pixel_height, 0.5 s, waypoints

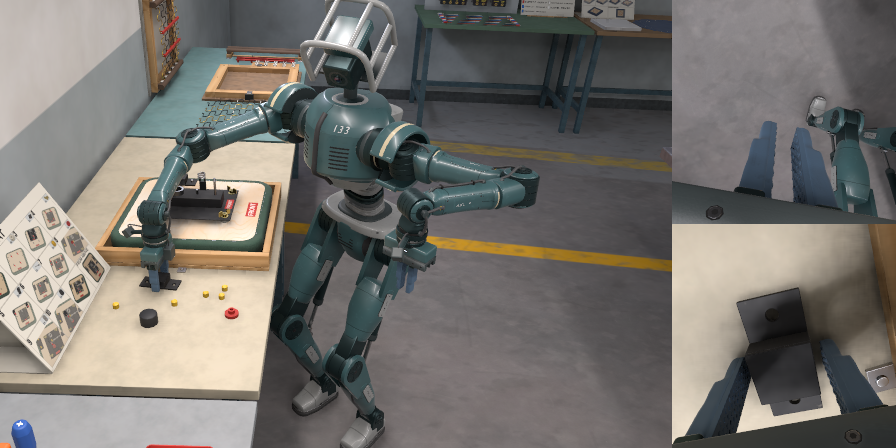R -435 1017 1425, 0 100 -1, 13 1 99, 58. L 194 844 1197, 0 100 1, -78 -1 63, 14. Base. Camera 1030, 2 50 87, 100 -4 0

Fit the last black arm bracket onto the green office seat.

R159279014500500500476 L404284187 B500500500
